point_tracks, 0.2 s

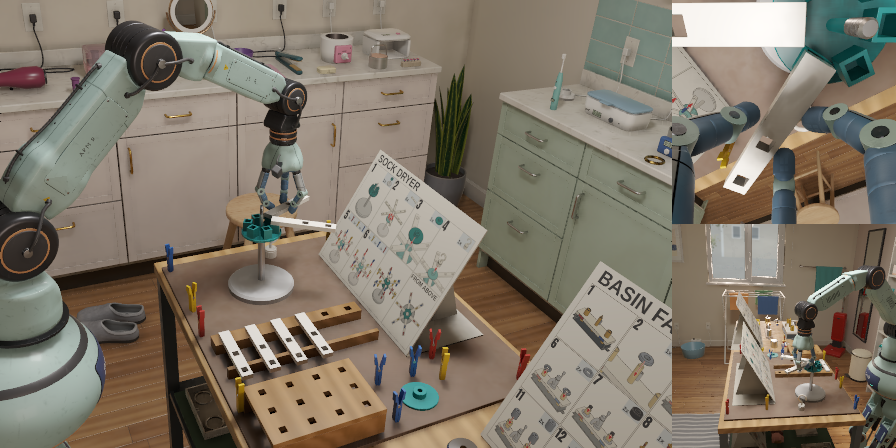R -123 -46 1577, -6 89 45, -83 -29 48, 35, tips 0 -29 147, 19 12 146, -22 13 146. Base. Camera 910, 6 -88 -48
0: (281.7, 153.0, 1.523)
1: (290.4, 206.1, 1.564)
2: (271.0, 199.3, 1.591)
3: (0.000, -0.029, 0.147)
4: (0.019, 0.012, 0.146)
5: (-0.022, 0.013, 0.146)
base: (0.000, 0.000, 0.000)

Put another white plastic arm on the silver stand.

0: (281.8, 152.8, 1.523)
1: (291.1, 206.1, 1.563)
2: (270.3, 198.8, 1.591)
3: (0.000, -0.028, 0.147)
4: (0.024, 0.014, 0.147)
5: (-0.024, 0.014, 0.147)
